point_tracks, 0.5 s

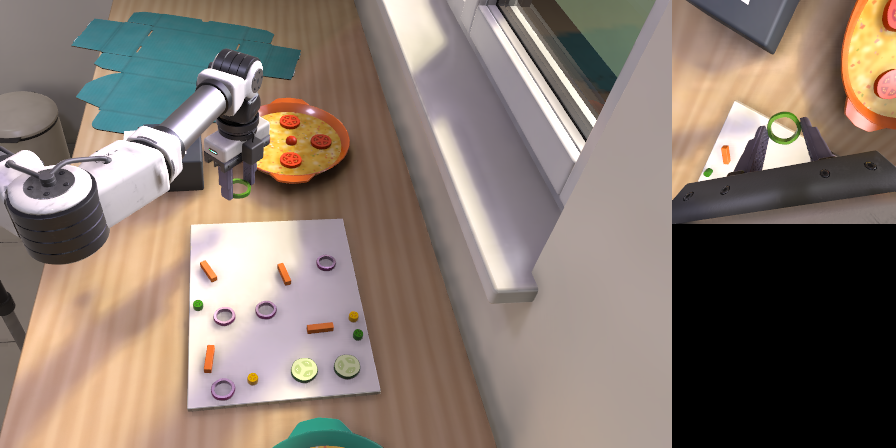R -174 -70 1079, -10 70 70, 60 -52 61, 45. Base. Camera 815, 10 -69 -71
0: (236.6, 128.8, 0.994)
1: (224.2, 192.6, 1.059)
2: (249.8, 175.0, 1.098)
base: (0.000, 0.000, 0.000)

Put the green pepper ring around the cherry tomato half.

0: (262.2, 99.5, 1.055)
1: (249.5, 161.5, 1.120)
2: (272.8, 145.8, 1.159)
